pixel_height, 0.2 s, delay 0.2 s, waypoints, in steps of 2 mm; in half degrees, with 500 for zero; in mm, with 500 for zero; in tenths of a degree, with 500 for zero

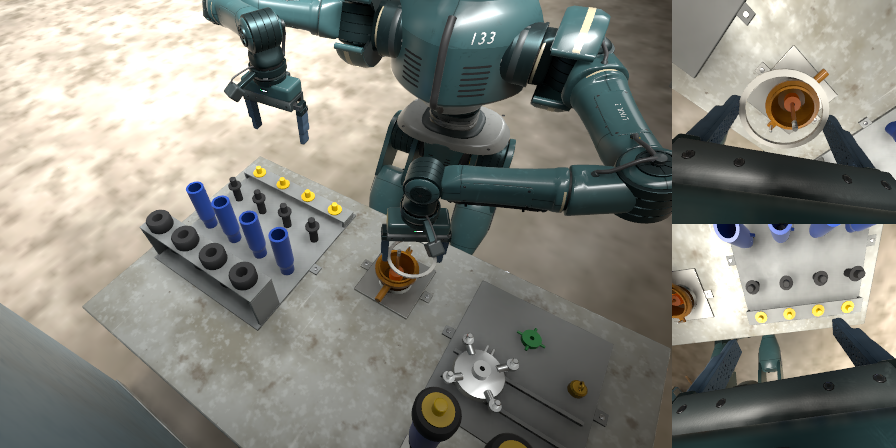R -145 510 686, 0 100 1, -88 -1 48, 110. L 122 665 461, 0 100 -1, -100 0 6, 98. Base. Camera 1537, -4 77 64, 100 5 0

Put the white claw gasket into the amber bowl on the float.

R279128514499500499500 L401255417500500500497 B500500500
